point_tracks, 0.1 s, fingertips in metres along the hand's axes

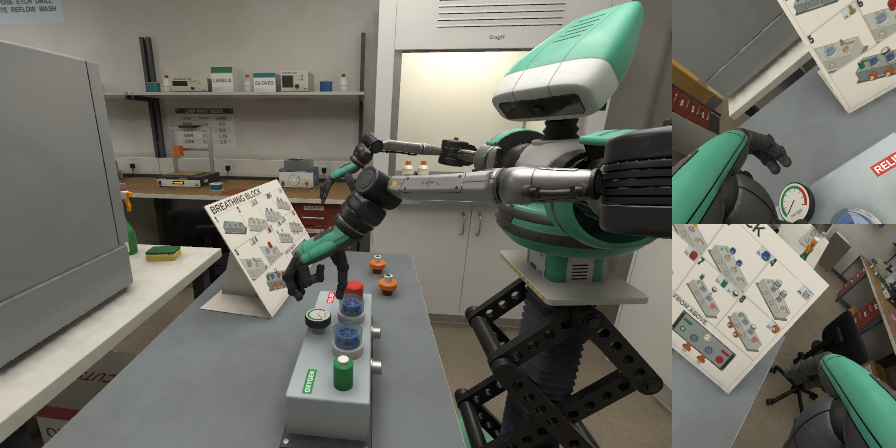R 14 -82 1164, -1 96 28, -99 -4 10, 96, tips 15 -12 123, 21 106 124, 4 106 125, -13 107 122, -28 104 102. L -30 124 615, 1 96 28, 100 2 -10, 57, tips 15 -11 124, 24 -82 125, 6 -83 126, -10 -41 60, -21 -39 55. Base. Camera 438, 1 -96 -28
0: (339.4, 164.5, 1.130)
1: (355.7, 199.9, 1.158)
2: (322.4, 198.9, 1.170)
3 thumb: (0.015, -0.012, 0.123)
4 index: (0.021, 0.106, 0.124)
5 middle: (0.004, 0.106, 0.125)
6 ring: (-0.013, 0.107, 0.122)
7 little: (-0.028, 0.104, 0.102)
10: (316.9, 228.3, 0.582)
11: (339.4, 291.6, 0.612)
12: (297.9, 290.0, 0.619)
13 thumb: (0.015, -0.011, 0.124)
14 index: (0.024, -0.082, 0.125)
15 middle: (0.006, -0.083, 0.126)
16 ring: (-0.010, -0.041, 0.060)
17 little: (-0.021, -0.039, 0.055)
base: (0.000, 0.000, 0.000)

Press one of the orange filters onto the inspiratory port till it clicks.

0: (339.4, 164.6, 1.131)
1: (355.7, 200.0, 1.158)
2: (322.4, 198.9, 1.170)
10: (314.6, 213.7, 0.612)
11: (340.4, 271.5, 0.649)
12: (302.2, 270.1, 0.666)
14 index: (0.023, -0.083, 0.125)
16 ring: (-0.010, -0.040, 0.064)
17 little: (-0.022, -0.039, 0.057)
